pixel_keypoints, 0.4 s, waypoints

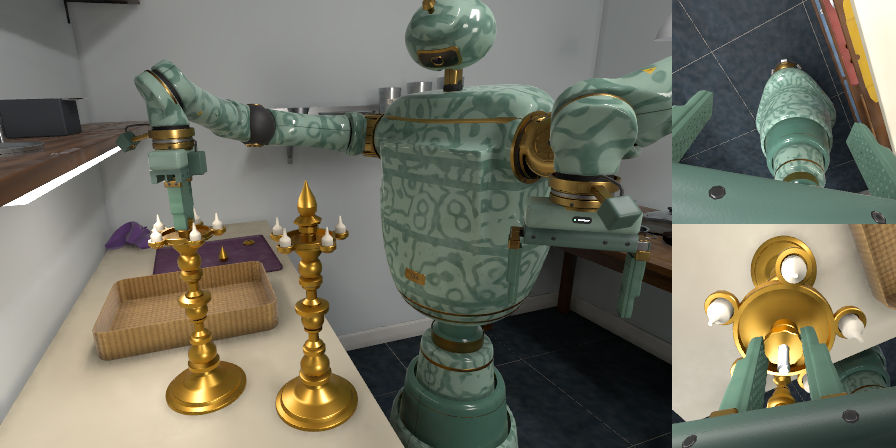R -258 -8 705, 3 96 28, -4 -28 96, 28. L 282 91 506, 3 96 29, -93 -7 35, 110. Base. Camera 523, -3 -96 -28

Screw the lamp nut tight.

R339386502343494526355490478 L741467500 B500500500
